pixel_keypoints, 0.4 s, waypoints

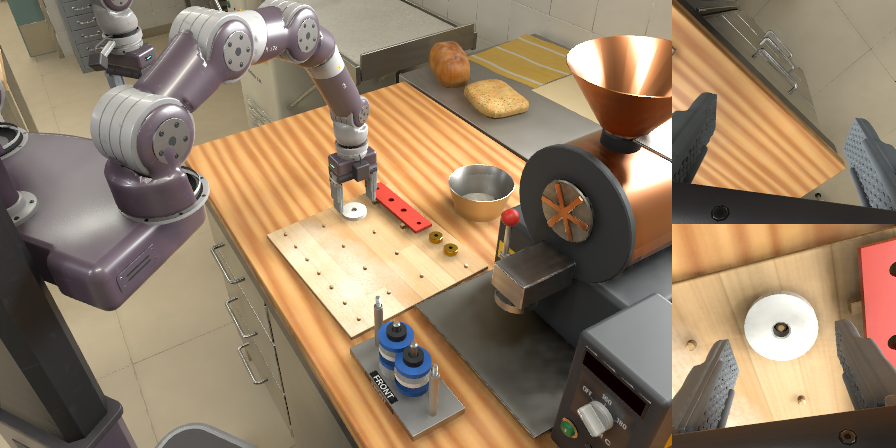R 42 -55 1325, 6 78 62, 88 -34 33, 72. L -382 -234 1172, 7 78 63, -89 -23 38, 94. Base. Camera 847, -7 -77 -63

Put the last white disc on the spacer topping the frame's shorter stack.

R514409517 L291237500287317500331330500 B500500500
